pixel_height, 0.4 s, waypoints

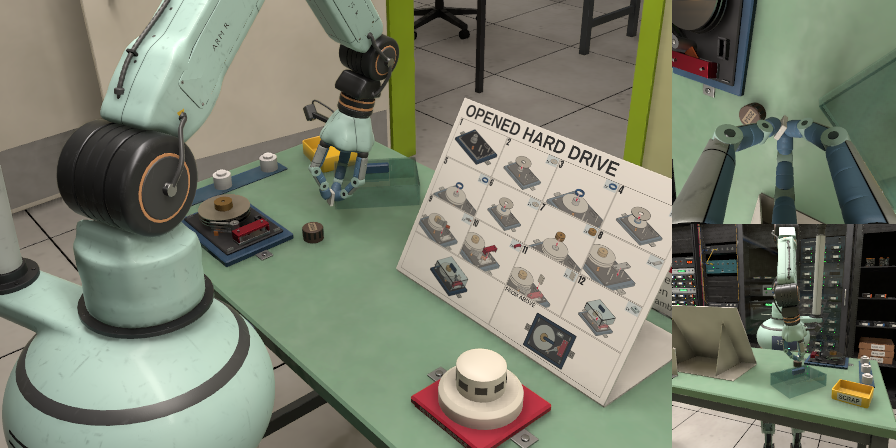R -48 687 1252, -29 95 -10, 89 31 33, 3, tips 0 -12 146, 6 5 145, -7 5 145. Base. Camera 748, -3 51 86, 100 6 0

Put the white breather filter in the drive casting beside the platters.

R277196063508468511497t500508496i493494496m507494496
